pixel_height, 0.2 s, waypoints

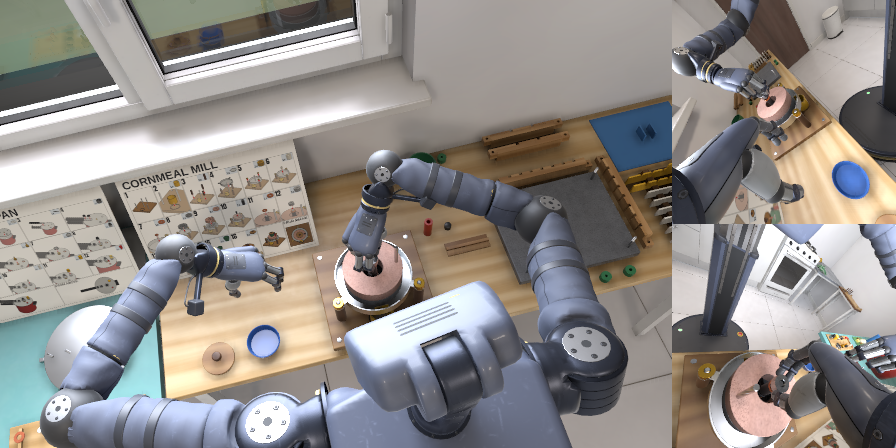R -23 1119 521, 0 100 0, -46 0 -89, 19, tips 16 30 124, 24 65 125, 5 64 124, -10 43 56, -22 41 51. L -268 1095 448, 0 100 0, -98 0 -21, 70, tips 15 -4 125, 23 -90 126, 7 -89 126, -10 -40 66, -21 -39 60. Base. Camera 1307, -8 88 48, 100 9 0

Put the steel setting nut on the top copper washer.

R370257187500538500484t504538481i497481493m500483492r500500500l501498502 L255287212500500500500t500500500i500500500m500500500r500500500l500500500 B499500500
